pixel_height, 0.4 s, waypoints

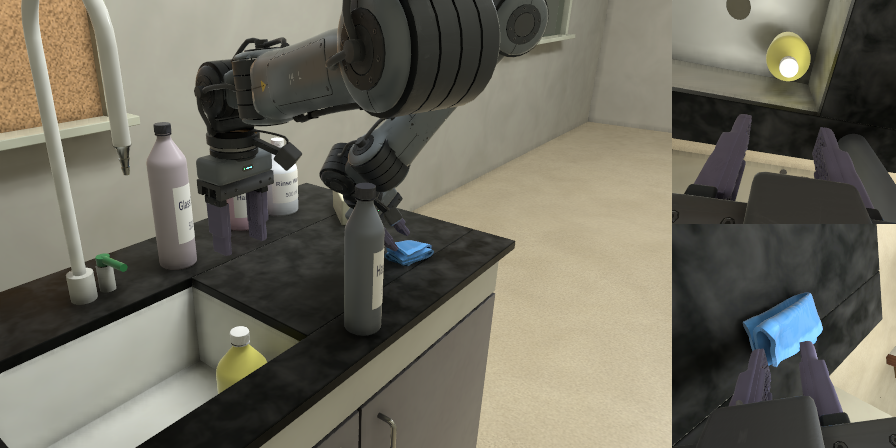R 116 442 995, 49 78 39, 61 -62 49, 28. L -135 324 725, 0 100 0, 64 0 77, 55. Base. Camera 503, 0 39 92, 100 0 0

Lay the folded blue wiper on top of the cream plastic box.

R399224086471500536521 L240236179500500500500 B500500500
